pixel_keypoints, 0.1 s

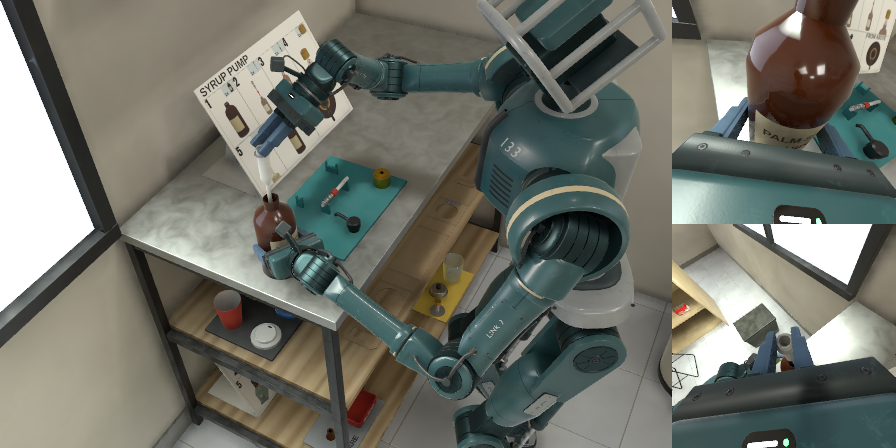R -139 -146 1344, -67 73 13, -51 -58 64, 20. L -122 37 1518, -44 -28 85, 87 -38 32, 85. Base. Camera 1140, -7 -72 -69

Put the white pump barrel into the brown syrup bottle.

R470337521431411525426403515 L464552500461511499421538501 B500500500
